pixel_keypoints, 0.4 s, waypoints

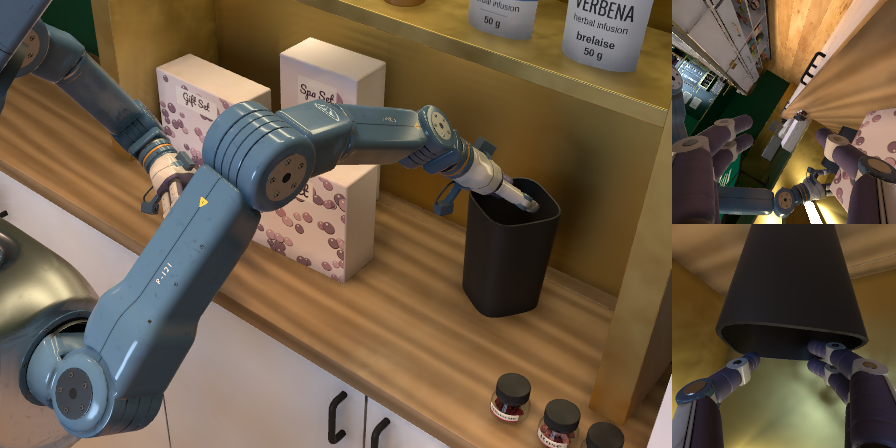R 278 -44 1379, 69 32 65, -50 -45 74, 52, tips 0 -35 145, 12 34 147, -12 34 146. L -190 7 1395, 61 71 -34, 51 -3 86, 70, tips 0 44 145, 12 -42 147, -12 -42 147. Camera 2001, 2 -81 -59

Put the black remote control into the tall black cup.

R596400456661460456629429460t500500500i500500500m500501500 L337426500397504501359508499t500500500i500499500m500499500
